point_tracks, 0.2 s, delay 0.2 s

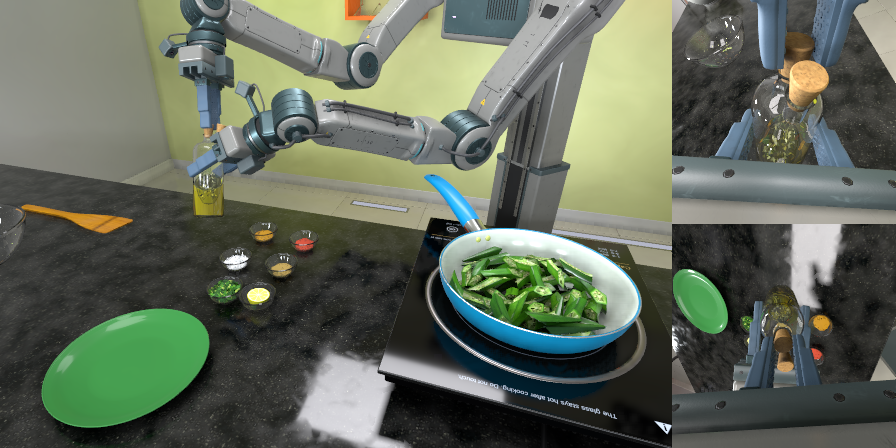R -232 -187 764, 2 100 9, 26 -9 96, 17. L -240 -99 772, -82 38 43, 44 -6 90, 53. Camera 431, -2 -88 -48
0: (206.2, 54.5, 0.754)
1: (203.7, 120.1, 0.746)
2: (214.8, 123.0, 0.782)
10: (253.7, 140.0, 0.721)
11: (219.7, 170.8, 0.805)
12: (191.4, 168.5, 0.739)

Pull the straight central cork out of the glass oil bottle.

0: (205.1, 31.6, 0.750)
1: (204.6, 98.2, 0.751)
2: (210.6, 100.4, 0.770)
10: (253.9, 146.1, 0.722)
11: (219.0, 177.2, 0.802)
12: (194.8, 176.4, 0.746)
